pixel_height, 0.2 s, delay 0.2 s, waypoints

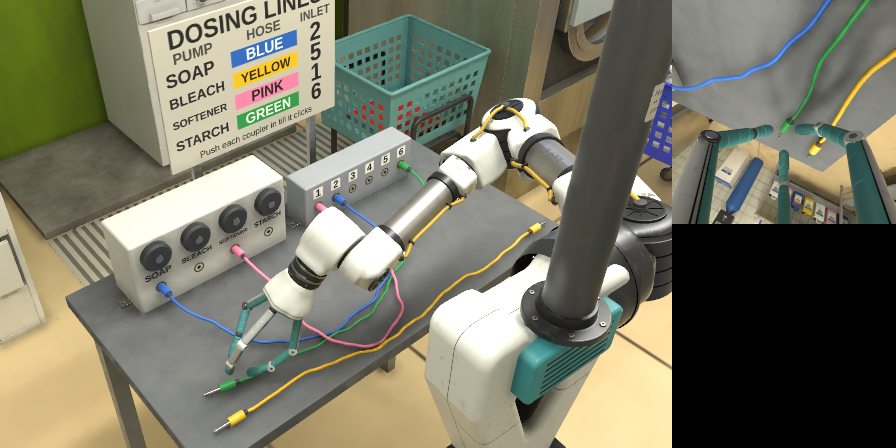R -163 970 811, -55 81 -20, 45 9 -89, 36, tips 0 -24 200, 21 12 199, -21 12 199. Base. Camera 1024, 0 63 78, 100 0 0

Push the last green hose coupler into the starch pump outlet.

R233377025500501500501t500500500i500500500m500500500 B500500500
